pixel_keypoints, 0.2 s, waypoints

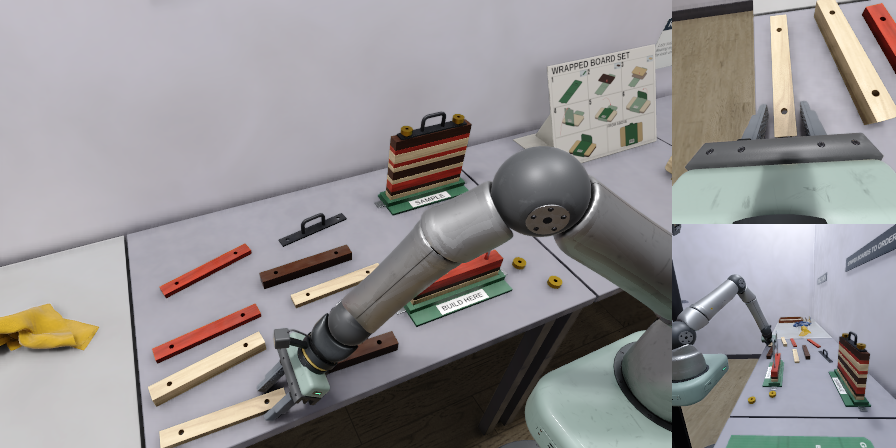R -121 315 782, -66 70 29, -36 -63 69, 46. Camera 777, -1 -74 -68

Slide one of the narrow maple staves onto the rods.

R475700499434770518431750482
